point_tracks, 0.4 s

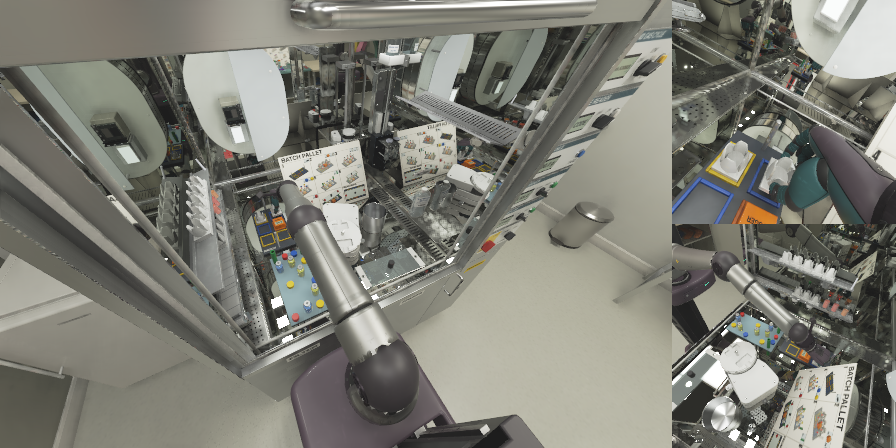R -296 -79 1073, -25 66 71, -42 -74 53, 21, tips 15 22 125, 15 72 125, 6 45 63, -11 43 56, -22 41 51. Base. Camera 784, 0 -70 -72
0: (274.6, 187.3, 0.987)
1: (274.4, 209.7, 1.062)
2: (272.1, 203.6, 1.084)
3: (0.015, 0.022, 0.125)
4: (0.015, 0.072, 0.125)
5: (0.006, 0.045, 0.063)
6: (-0.011, 0.043, 0.056)
7: (-0.022, 0.041, 0.051)
base: (0.000, 0.000, 0.000)

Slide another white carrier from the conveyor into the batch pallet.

0: (273.0, 186.9, 0.989)
1: (272.6, 208.7, 1.065)
2: (271.2, 205.0, 1.080)
3: (0.015, 0.033, 0.123)
4: (0.016, 0.061, 0.123)
6: (-0.011, 0.043, 0.055)
7: (-0.021, 0.041, 0.051)
